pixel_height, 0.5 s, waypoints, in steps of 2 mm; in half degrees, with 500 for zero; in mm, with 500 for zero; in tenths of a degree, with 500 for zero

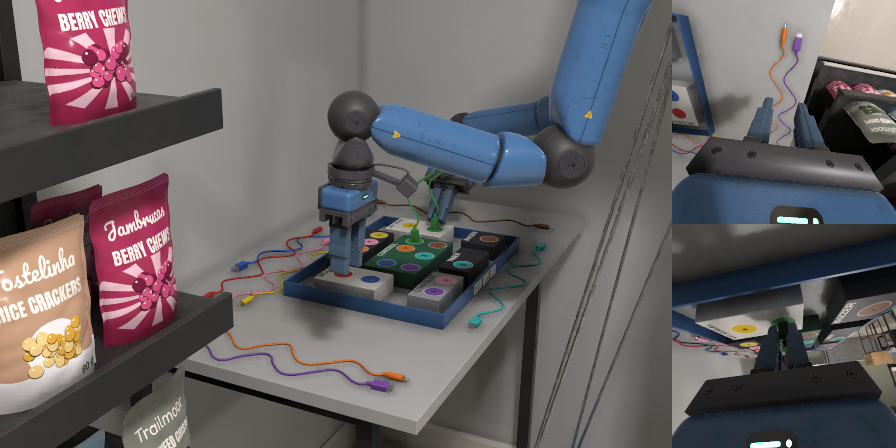R 217 602 1796, -32 75 -58, 88 1 -47, 14. L 12 479 1218, -5 100 0, -49 -3 -87, 32. Base. Camera 1468, 0 33 95, 100 1 0

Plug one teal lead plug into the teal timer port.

R436215433502500498514 L346260494500500500503 B500500500
